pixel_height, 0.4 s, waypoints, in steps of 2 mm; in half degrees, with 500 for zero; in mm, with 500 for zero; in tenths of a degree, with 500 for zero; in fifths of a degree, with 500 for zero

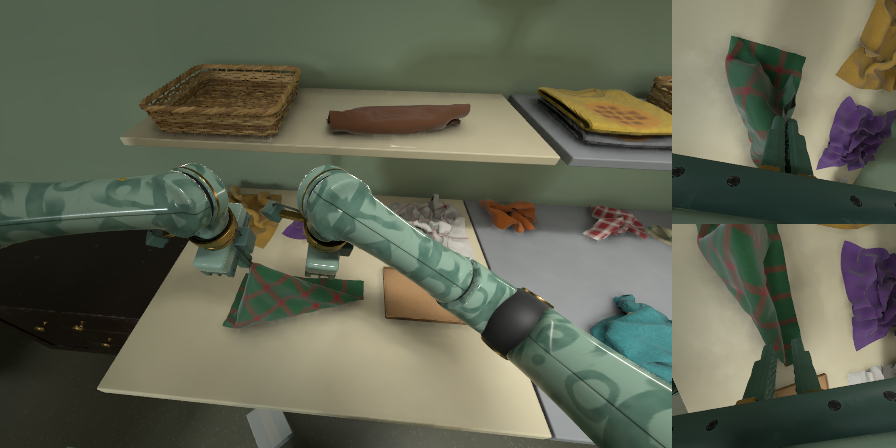R -32 408 298, -15 95 28, 8 -27 96, 18. L -177 413 303, 3 96 27, 9 -27 96, 2. Base. Head 6 46. Camera 1409, 0 72 70, 100 0 0

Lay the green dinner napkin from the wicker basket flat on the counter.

R340261492493502495518 L250288480494500501501
